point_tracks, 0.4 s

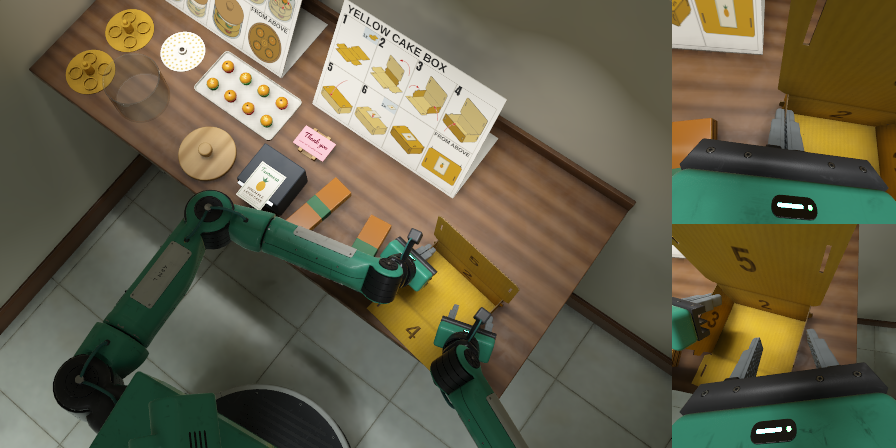R 282 193 1560, 30 -36 88, 93 31 -20, 62. L 204 60 1662, 54 -25 80, 69 67 -25, 1. Base. Camera 1670, -5 -31 -95
0: (462.0, 344.5, 1.454)
1: (451.8, 309.2, 1.568)
2: (490.0, 322.3, 1.552)
10: (402.0, 266.4, 1.565)
11: (430.7, 253.4, 1.659)
12: (423.8, 246.9, 1.664)
base: (0.000, 0.000, 0.000)

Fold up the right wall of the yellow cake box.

0: (451.2, 356.6, 1.445)
1: (429.2, 325.3, 1.561)
2: (471.5, 327.1, 1.551)
10: (405.3, 263.2, 1.567)
11: (433.6, 250.2, 1.661)
12: (427.0, 244.0, 1.666)
